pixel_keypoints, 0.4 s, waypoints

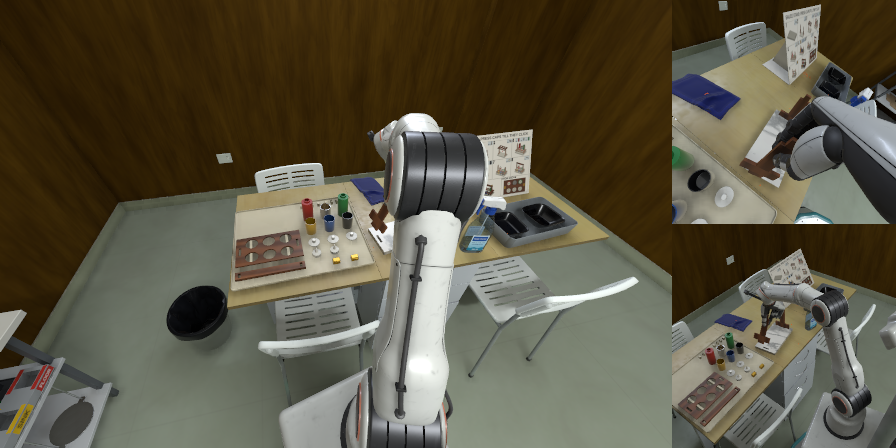R 198 -84 941, -24 64 73, 89 -15 43, 2, tips 21 52 176, 33 75 178, 9 77 177, -14 61 79, -31 60 72. Base. Head -24 43. Camera 794, 0 -72 -69

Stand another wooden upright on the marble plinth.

R573439514557476515559476509t504530489i496485494m499488494r500500500l501500500 B500500500 E500500
